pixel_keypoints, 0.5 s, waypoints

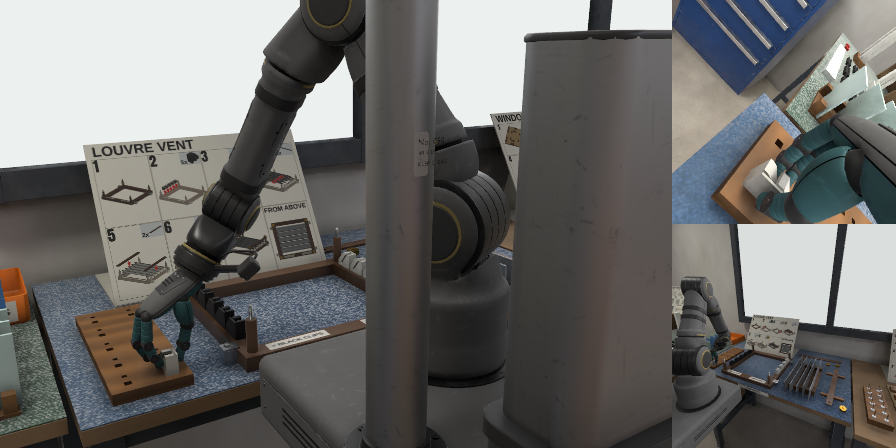R -224 175 835, 1 96 26, -86 14 -49, 14, tips 13 25 105, 17 52 105, 3 52 105. Base. Camera 421, -1 -96 -26

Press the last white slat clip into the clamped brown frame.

R323534493338661489324666497t503529486i499481491m501490494 B500500500
